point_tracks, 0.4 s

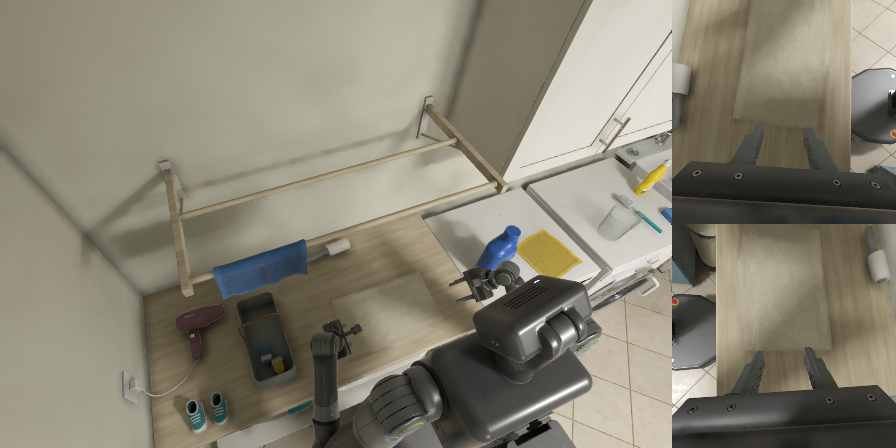R 438 247 1314, -54 42 73, -34 -90 27, 50. L 32 375 1217, 31 16 94, 35 90 -27, 50. Camera 1360, 0 -61 -79
0: (483.0, 280.9, 1.227)
1: (459.6, 300.2, 1.305)
2: (451.2, 281.9, 1.323)
10: (333.5, 339.6, 1.104)
11: (348.4, 344.8, 1.207)
12: (340.9, 324.4, 1.226)

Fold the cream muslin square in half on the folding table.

done
